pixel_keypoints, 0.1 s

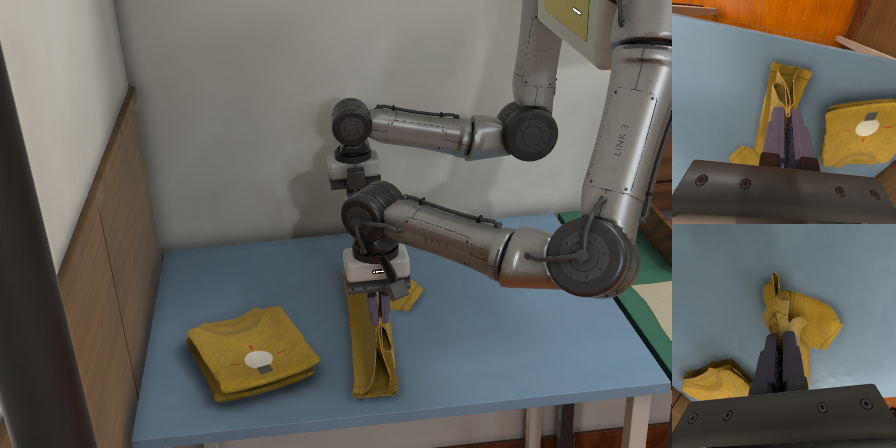R 39 -34 1724, 7 89 45, 99 -10 5, 4. L 66 135 1384, 6 89 45, -99 9 -5, 5. Base. Camera 907, -7 -89 -45

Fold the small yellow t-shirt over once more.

R509382498508469498517468498 L529522497523626497542622498 B500500500
